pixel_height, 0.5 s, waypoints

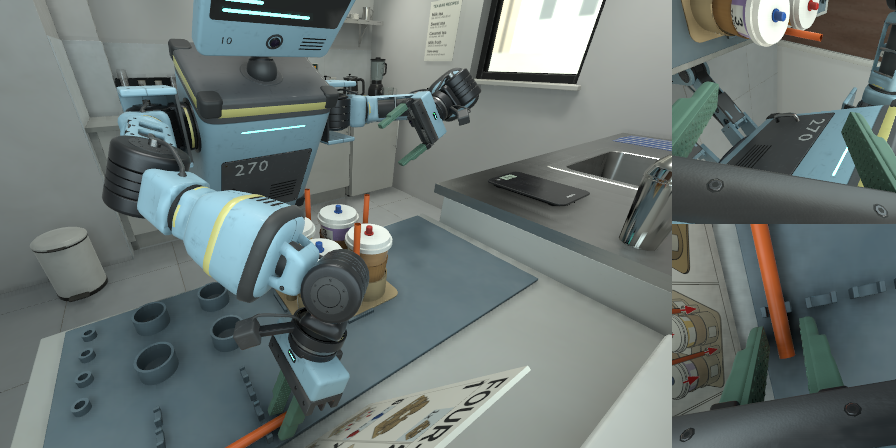R -68 419 230, -34 91 -22, -53 0 85, 25. L 140 170 715, -77 54 -35, -54 -84 -10, 97. Base. Camera 446, 0 48 88, 100 -1 0

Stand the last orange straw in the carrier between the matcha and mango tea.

R282415027500500501475 L393142276500500500499 B500500500
